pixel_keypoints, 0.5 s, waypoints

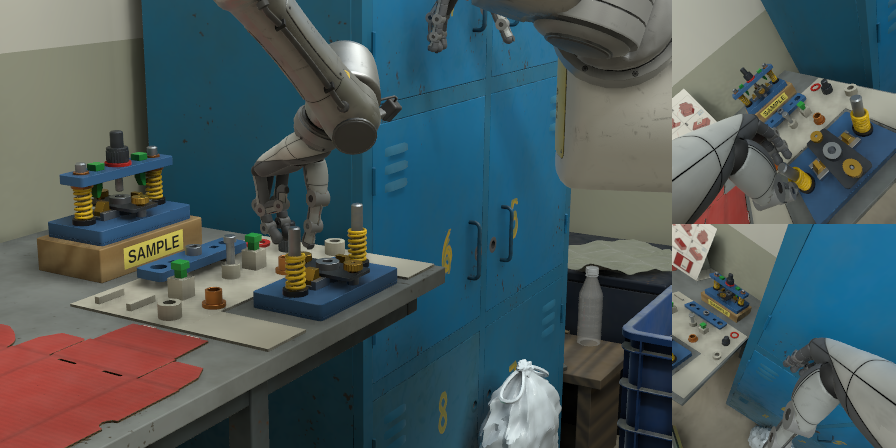R 210 -289 1754, 8 99 10, -84 1 54, 104, tips 9 -10 133, 25 112 135, 7 113 135, -11 113 131. L -53 12 1440, 2 97 24, 73 15 -67, 33, tips 15 -26 134, 26 -75 135, 7 -76 135, -11 -44 66. Camera 466, -1 -97 -25

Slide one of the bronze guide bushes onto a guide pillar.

R628123500 L422340497434483495416472499t500499500i500500501m500501500r500501505
